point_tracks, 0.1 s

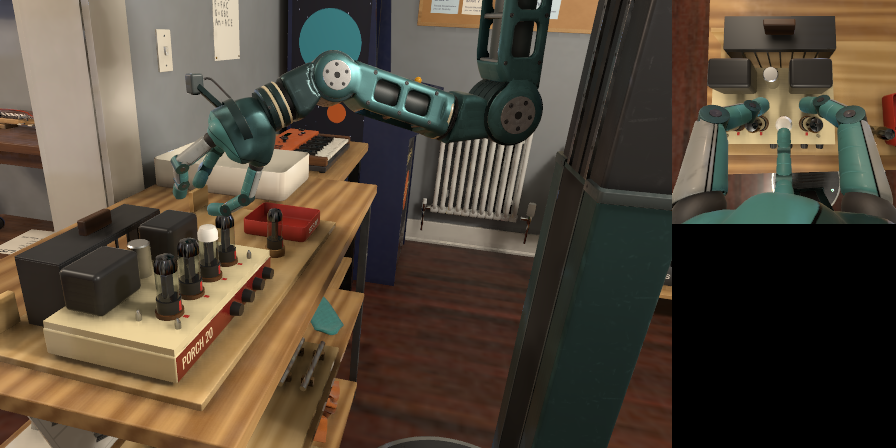R -195 -46 683, -63 65 43, 59 4 81, 42, tips 0 -29 152, 26 15 152, -26 15 152. Base. Camera 1223, 5 -93 -37
0: (244.8, 129.1, 0.632)
1: (180.4, 188.7, 0.658)
2: (215.9, 192.6, 0.708)
3: (0.000, -0.029, 0.152)
4: (0.026, 0.015, 0.152)
5: (-0.026, 0.015, 0.152)
base: (0.000, 0.000, 0.000)

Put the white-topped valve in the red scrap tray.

0: (240.4, 128.1, 0.633)
1: (180.7, 192.5, 0.660)
2: (216.8, 195.2, 0.709)
3: (0.000, -0.029, 0.151)
